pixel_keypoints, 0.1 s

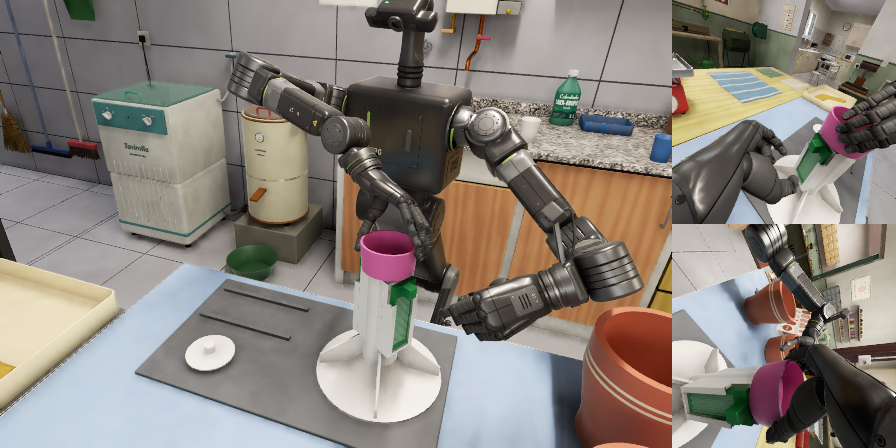R 95 44 798, -13 99 -6, 94 11 -32, 95, tips 7 -8 123, 20 103 125, 3 101 126, -13 100 122, -28 98 105. L 193 133 734, -50 27 82, 78 -27 57, 20, tips 15 -23 124, 15 -72 125, 6 -43 74, -10 -40 66, -22 -40 59. Camera 712, 2 -88 -48

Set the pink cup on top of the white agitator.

R560452509525545508579557515t508529504i500487503m501493501r501497501l500501500 L679607498626614500609630497t501500500i500500500m500500500r500500500l500500499
